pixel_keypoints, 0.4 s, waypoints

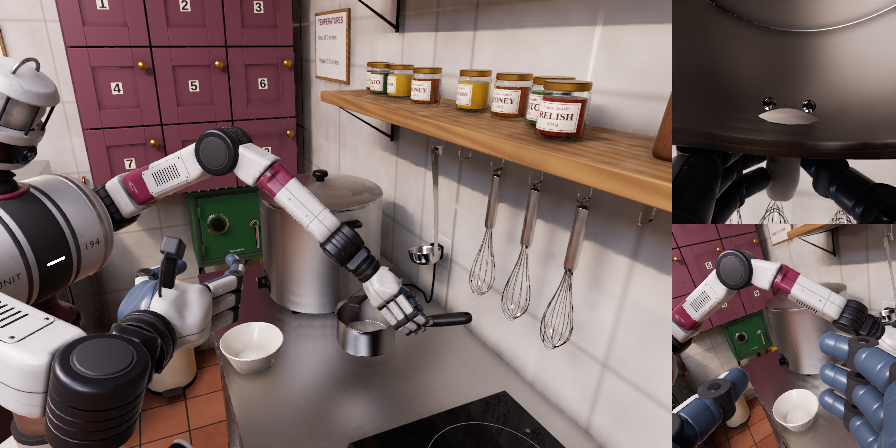R -172 64 586, 9 -31 95, 98 18 -3, 50, tips 0 -34 145, 23 33 147, 0 33 146, -23 33 147. L 178 206 959, 71 70 8, 26 -36 90, 19, tips 0 19 144, 23 -7 147, 0 -18 146, -23 -15 145. Camera 675, 0 -93 -37

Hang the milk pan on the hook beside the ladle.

R325643499339565500394581499t500500500i500500500m500500500r500500500 L526500449560546489563554503t500478490i500511495m500512495r500510496
